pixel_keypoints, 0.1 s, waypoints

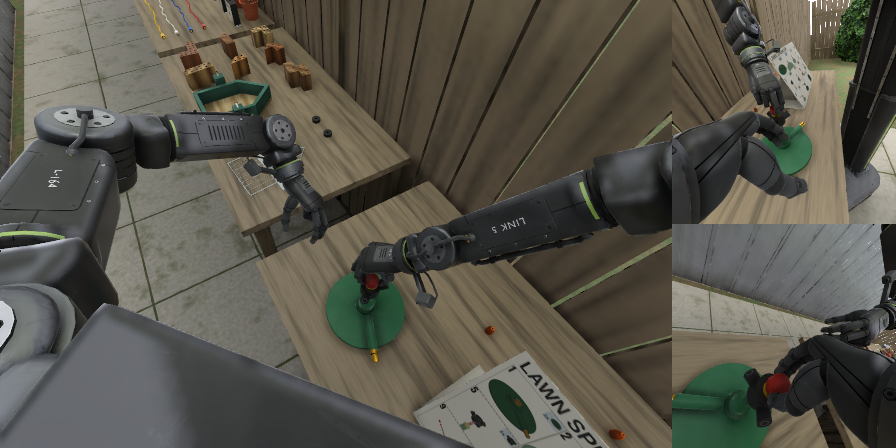R 71 115 624, -2 55 83, -95 -27 16, 21, tips 11 19 104, 19 52 105, 6 53 106, -8 34 50, -18 33 45. L -75 17 644, -21 87 45, -92 -33 22, 53, tips 13 -6 105, 20 -72 105, 5 -72 105, -8 -34 55, -18 -33 50. Base. Camera 770, 0 -55 -83

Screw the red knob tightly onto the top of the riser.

R542539499540588496531574504t504520495i499491497m499488495r500501498l500501499 L472432499447502500480521497t501500500i500499500m499499500r500500500l501500500 B500500500
